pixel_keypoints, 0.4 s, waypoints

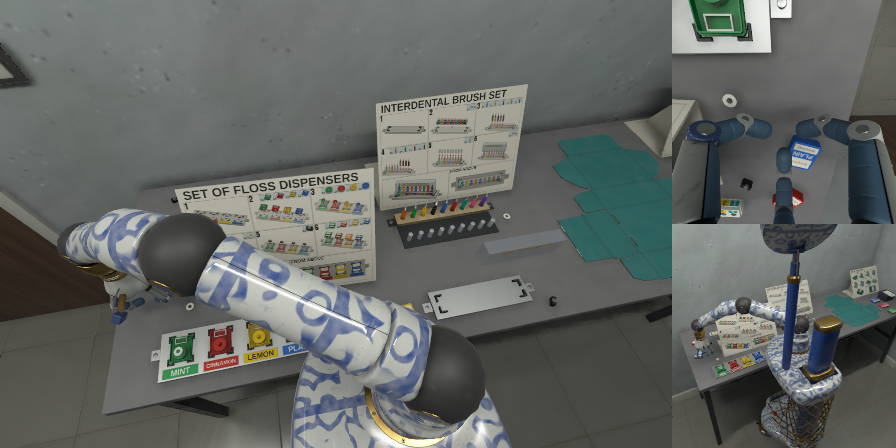R -437 171 787, 0 55 84, -94 -27 18, 30, tips 0 -23 132, 20 11 132, -19 11 132. Base. Head -10 57. Camera 799, 0 -55 -83

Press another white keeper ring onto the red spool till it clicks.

R290574501324610501309602500t500500500i500500500m499500500 B476435500
